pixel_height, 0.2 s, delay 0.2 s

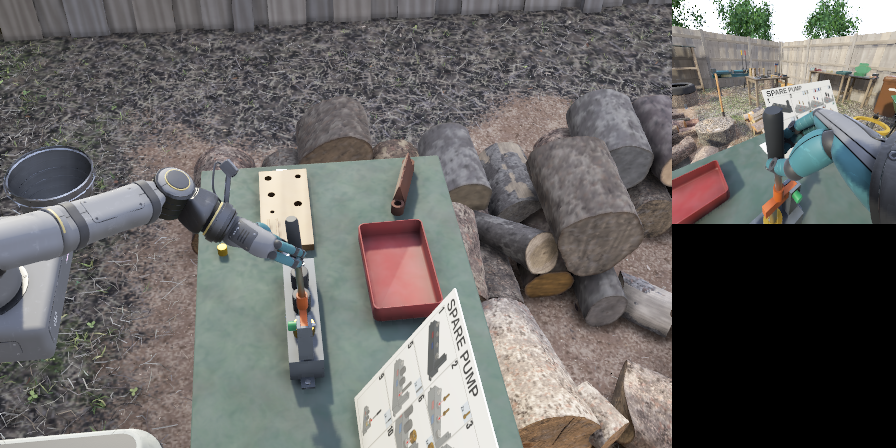R -77 941 937, 63 71 32, 57 -13 -81, 16, tips 13 23 104, 19 51 106, 5 51 105. Base. Camera 1194, -1 68 73, 100 1 0

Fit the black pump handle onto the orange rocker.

R297258249511500507485t500517495i499492497m499493497
